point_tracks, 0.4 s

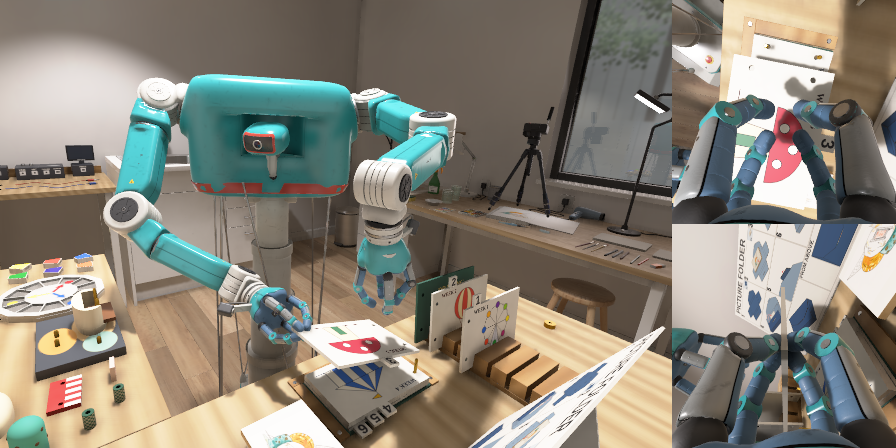R -59 181 626, 67 24 -70, 34 73 58, 4, tips 0 -8 122, 9 0 122, 0 9 122, -8 0 122. L 84 132 639, 7 89 45, 100 -9 2, 26, tips 0 20 123, 19 0 123, 0 -20 123, -20 0 123. Base. Camera 477, 5 -96 -29
0: (262.3, 301.7, 0.710)
1: (297.2, 325.4, 0.619)
2: (302.8, 333.3, 0.633)
3: (0.000, -0.008, 0.122)
4: (0.009, 0.000, 0.122)
5: (0.000, 0.009, 0.122)
6: (-0.008, 0.000, 0.122)
10: (382.6, 238.9, 0.585)
11: (396.5, 297.9, 0.640)
12: (370.0, 300.3, 0.639)
13: (0.000, 0.020, 0.123)
14: (0.019, 0.000, 0.123)
15: (0.000, -0.020, 0.123)
16: (-0.020, 0.000, 0.123)
base: (0.000, 0.000, 0.000)

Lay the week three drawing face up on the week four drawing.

0: (267.4, 316.5, 0.716)
1: (301.9, 345.5, 0.626)
2: (307.5, 350.4, 0.639)
3: (0.000, 0.013, 0.107)
4: (-0.020, 0.000, 0.098)
5: (0.000, -0.022, 0.097)
6: (0.022, 0.000, 0.097)
10: (378.2, 249.3, 0.590)
11: (398.0, 306.5, 0.642)
12: (371.5, 308.8, 0.647)
14: (0.020, 0.000, 0.123)
